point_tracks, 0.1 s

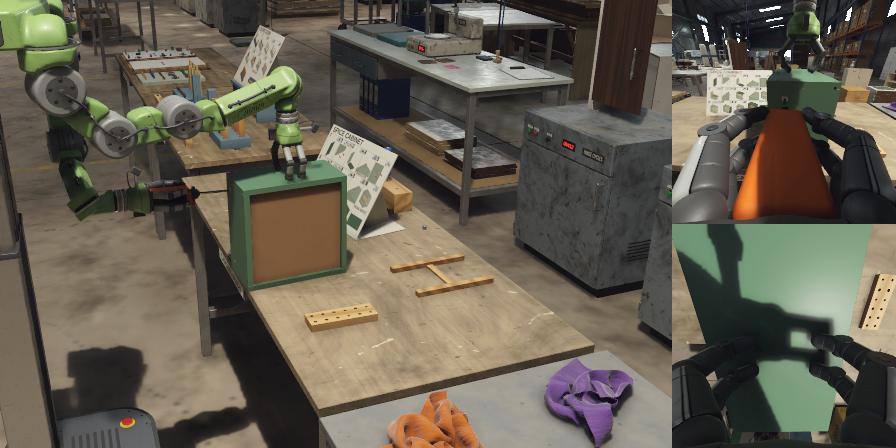R -131 -140 2110, 1 92 39, 41 35 -84, 56, tips 18 -36 136, 18 36 136, -18 36 136, -18 -37 136. L -415 -81 2057, 91 -12 40, 41 36 -84, 34, tips 18 26 146, 18 -24 146, -18 -25 146, -18 26 146. Base. Camera 988, 0 -92 -39
0: (286.5, 130.7, 2.063)
1: (283.2, 168.6, 2.142)
2: (292.9, 176.6, 2.078)
3: (0.018, -0.036, 0.136)
4: (0.018, 0.036, 0.136)
5: (-0.018, 0.036, 0.136)
6: (-0.018, -0.037, 0.136)
10: (137.0, 197.8, 2.009)
11: (184.4, 196.5, 2.034)
12: (179.5, 190.1, 2.079)
13: (0.018, 0.026, 0.146)
14: (0.018, -0.024, 0.146)
15: (-0.018, -0.025, 0.146)
16: (-0.018, 0.026, 0.146)
base: (0.000, 0.000, 0.000)

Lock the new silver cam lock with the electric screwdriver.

0: (286.3, 136.8, 2.068)
1: (282.7, 174.3, 2.147)
2: (292.4, 182.5, 2.083)
4: (0.018, 0.036, 0.137)
5: (-0.018, 0.044, 0.139)
6: (-0.018, -0.045, 0.140)
10: (139.2, 197.4, 2.011)
11: (185.8, 195.4, 2.043)
12: (182.3, 190.7, 2.076)
13: (0.018, -0.005, 0.132)
14: (0.020, 0.018, 0.124)
15: (-0.016, 0.018, 0.123)
16: (-0.016, -0.018, 0.121)
